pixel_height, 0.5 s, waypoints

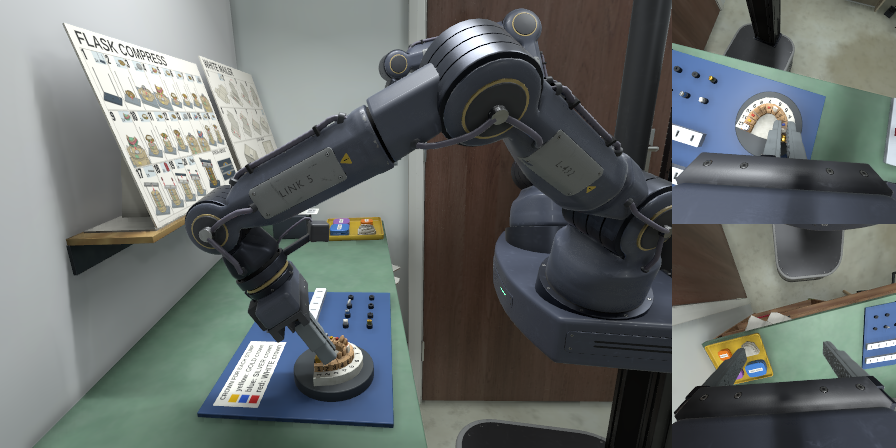R 150 109 1000, 0 100 0, -23 0 -97, 110. L -30 303 451, 50 86 5, 9 0 -100, 7. Camera 368, -1 27 96, 100 5 0

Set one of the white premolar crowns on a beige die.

R394157258500500500500 L324349065500501500515
